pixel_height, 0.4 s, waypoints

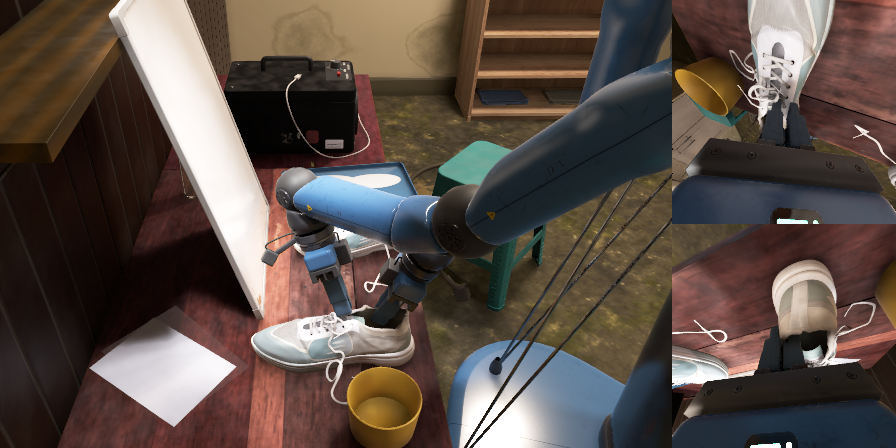R 89 767 758, -42 91 4, -13 -1 -99, 8. L 19 739 749, 34 88 -32, 7 32 95, 10. Base. Camera 825, 1 60 80, 100 -1 0

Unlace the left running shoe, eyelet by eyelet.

R380314054500500500492 L341306084500500500490 B500500500
